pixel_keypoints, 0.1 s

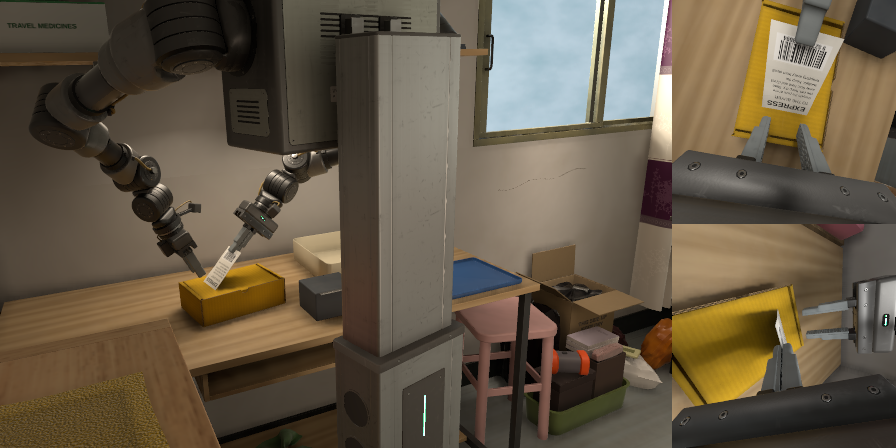R -265 66 1420, -56 80 -19, -60 -56 -58, 0. L -351 115 1369, 37 80 47, 57 21 -80, 36. Base. Camera 593, -3 -96 -27

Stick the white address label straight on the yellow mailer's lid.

R429488507407546509399538505 L344511507371571507363562507 B500500500
